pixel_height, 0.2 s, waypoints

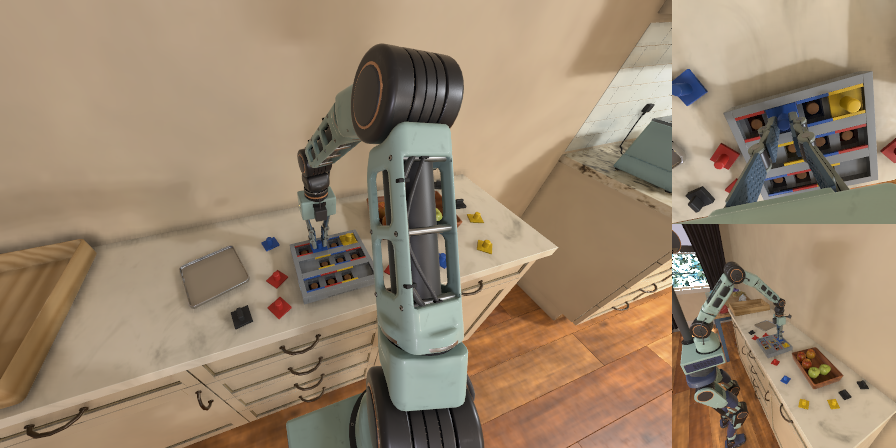R -54 575 542, -1 100 0, 96 1 30, 18. Base. Camera 637, 0 68 73, 100 0 0

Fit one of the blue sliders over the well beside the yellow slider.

R318240060500500499491 B500500500
